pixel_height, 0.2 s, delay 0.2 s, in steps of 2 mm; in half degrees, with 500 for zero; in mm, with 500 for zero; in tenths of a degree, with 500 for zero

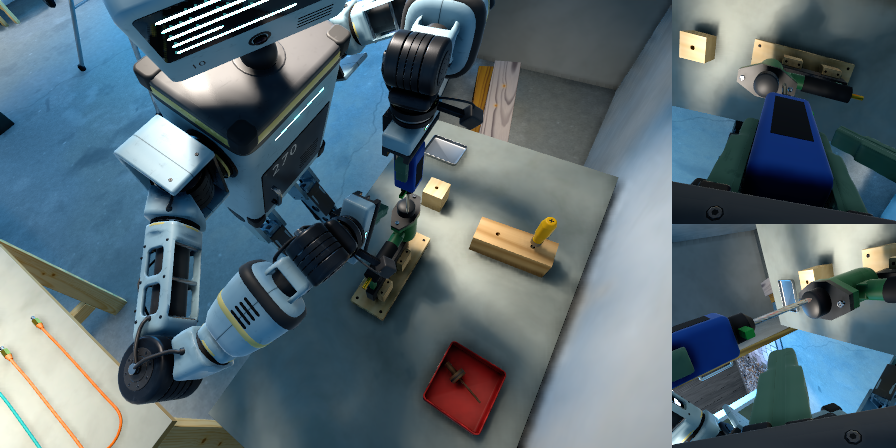R 0 564 364, 46 57 68, -32 82 -47, 0. L 57 499 415, -2 100 2, -55 1 -84, 42. Base. Camera 1673, -13 85 51, 99 15 0

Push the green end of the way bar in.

R380209556500500500500 L396166587500501500490
